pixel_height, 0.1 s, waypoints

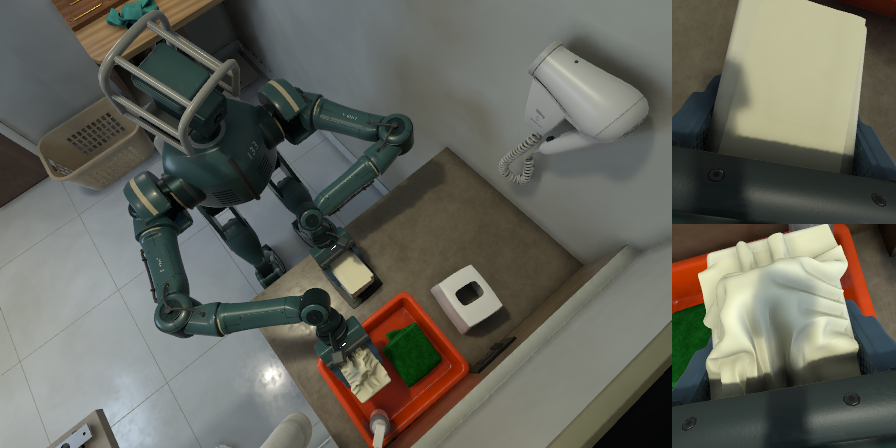R -36 896 -8, 42 69 -59, -81 0 -59, 80. L -68 979 245, 43 75 -51, -77 0 -64, 81. Base. Camera 1047, -10 92 37, 99 11 0

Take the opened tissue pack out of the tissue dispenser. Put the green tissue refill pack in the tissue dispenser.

R361368151500500500497 L348270068500499500529 B500500500
